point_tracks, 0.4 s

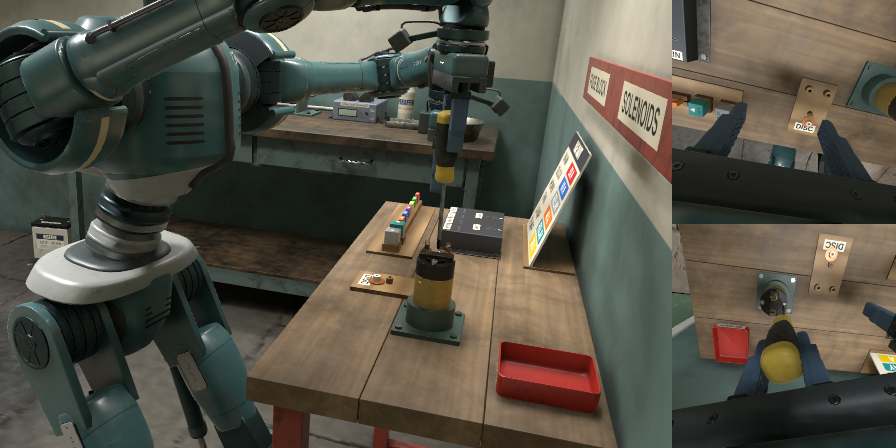R 163 -117 911, -5 95 30, -8 -31 95, 29. L 179 -76 1111, -7 95 31, -26 28 -92, 78. Base. Camera 428, 6 -95 -30
0: (459.9, 52.2, 0.875)
1: (455.0, 143.2, 0.888)
2: (446.4, 136.8, 0.934)
10: (447.1, 108.5, 1.075)
11: (435.6, 185.0, 1.066)
12: (441.8, 172.7, 1.156)
base: (0.000, 0.000, 0.000)

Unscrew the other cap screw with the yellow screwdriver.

0: (459.5, 52.0, 0.873)
1: (445.3, 140.5, 0.903)
2: (454.7, 139.4, 0.916)
10: (447.0, 108.5, 1.074)
11: (435.5, 184.9, 1.066)
12: (441.8, 172.6, 1.156)
